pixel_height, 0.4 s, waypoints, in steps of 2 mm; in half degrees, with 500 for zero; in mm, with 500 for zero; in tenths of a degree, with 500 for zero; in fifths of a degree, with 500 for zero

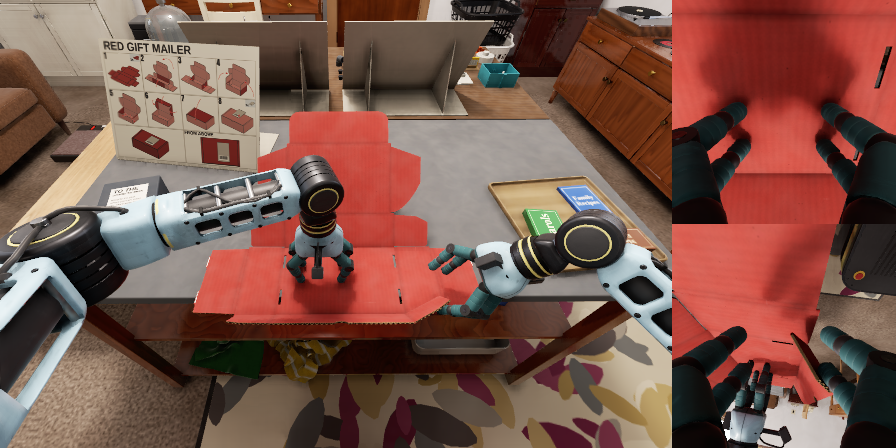R 194 479 272, -58 81 13, 1 17 -98, 61, tips 19 -39 132, 19 38 131, -19 40 131, -19 -39 131. L -30 514 333, 0 100 0, -100 0 0, 61, tips 19 39 131, 19 -39 131, -19 -39 131, -19 39 131. Base. Head 0 49. Camera 1311, 0 75 66, 100 0 0

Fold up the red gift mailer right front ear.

R415267428500504480501t500500500i500500500m500498500r500500500 L321273392500500500504t500499500i500495501m500501501r500499500 B500500500
